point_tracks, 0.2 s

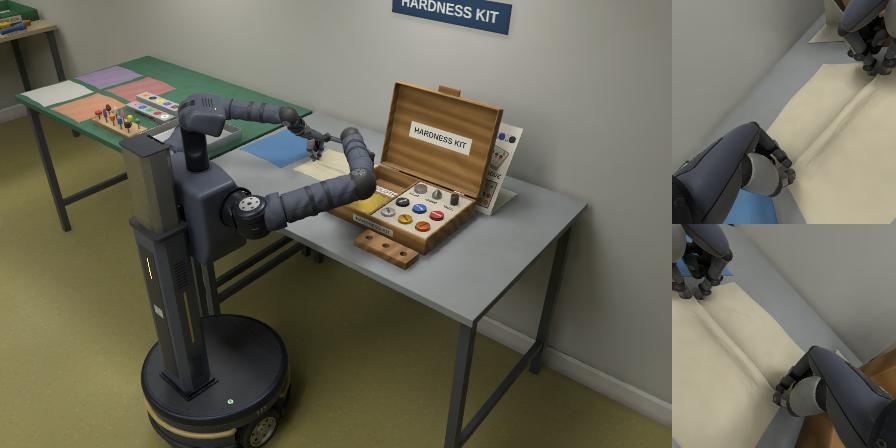R 83 -185 2305, 1 83 55, 42 -50 75, 0, tips 15 38 125, 17 51 125, 7 43 74, -10 40 66, -22 39 59. L -76 -258 2421, 2 83 55, -82 33 -47, 0, tips 16 -36 124, 17 -53 126, 7 -44 74, -10 -40 66, -22 -39 59. Base. Camera 1123, -1 -84 -55
0: (357.8, 143.6, 2.239)
1: (356.4, 174.2, 2.297)
2: (358.6, 171.8, 2.312)
3: (0.015, 0.038, 0.125)
4: (0.017, 0.051, 0.125)
5: (0.007, 0.043, 0.074)
6: (-0.010, 0.040, 0.066)
7: (-0.022, 0.039, 0.059)
10: (314.2, 128.1, 2.355)
11: (313.3, 157.3, 2.416)
12: (317.6, 155.8, 2.426)
13: (0.016, -0.036, 0.124)
14: (0.017, -0.053, 0.126)
15: (0.007, -0.044, 0.074)
16: (-0.010, -0.040, 0.066)
17: (-0.022, -0.039, 0.059)
base: (0.000, 0.000, 0.000)

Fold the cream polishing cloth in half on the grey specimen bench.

0: (358.0, 144.2, 2.241)
1: (356.5, 174.8, 2.299)
2: (358.7, 172.4, 2.314)
3: (0.018, 0.066, 0.114)
4: (0.022, 0.027, 0.115)
5: (0.007, 0.043, 0.071)
6: (-0.010, 0.040, 0.063)
7: (-0.021, 0.039, 0.057)
10: (314.3, 128.6, 2.356)
11: (313.2, 157.7, 2.418)
12: (317.6, 156.2, 2.427)
13: (0.016, -0.039, 0.124)
14: (0.018, -0.048, 0.125)
17: (-0.021, -0.039, 0.060)
